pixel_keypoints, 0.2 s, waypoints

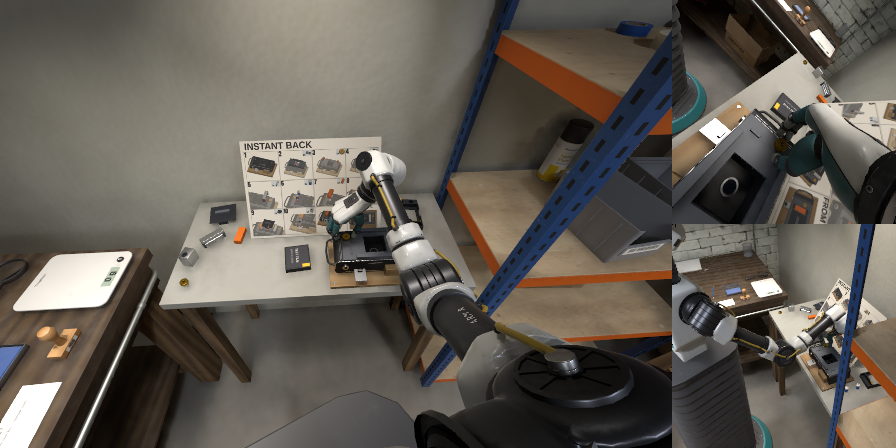R 30 34 798, 1 69 72, -97 18 -16, 27, tips 15 25 125, 23 67 126, 7 68 125, -10 41 66, -22 39 59. Base. Head -26 46. Camera 1537, 0 -69 -72

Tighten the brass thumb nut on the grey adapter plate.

R510470500517510508502523491t500500500r500500500l500500500 B500500499
